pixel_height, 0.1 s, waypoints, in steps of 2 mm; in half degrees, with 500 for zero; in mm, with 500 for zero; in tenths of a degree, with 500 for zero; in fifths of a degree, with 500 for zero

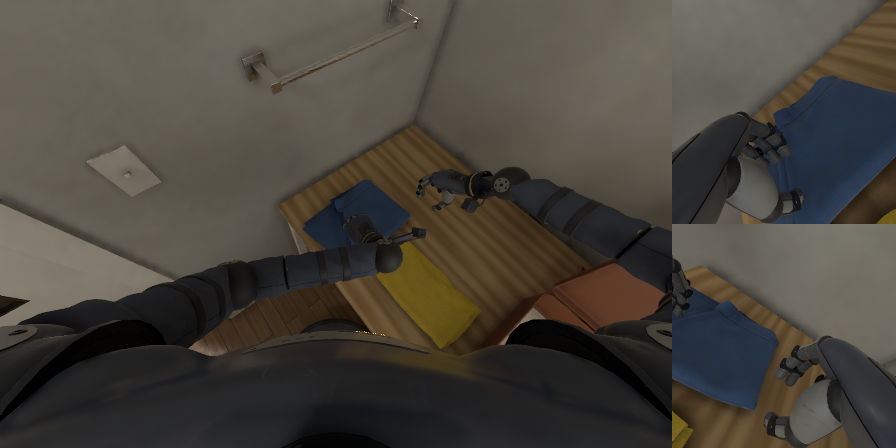R 272 625 398, -15 99 0, -62 -10 78, 38, tips 15 20 124, 23 73 125, 6 73 125, -10 40 66, -21 39 59. L 85 686 316, 4 99 17, 41 14 -90, 38, tips 15 -21 124, 21 -74 126, 4 -74 125, -13 -73 122, -28 -75 109. Base. Head 0 63. Camera 1588, 0 89 45, 100 0 0

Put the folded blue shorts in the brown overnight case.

R411204451501486501501t500501500i500501500m500499500r500500500l500500500 L365238443499485498499t500499500i500500500m500500500l500499500 B500500500 E500499
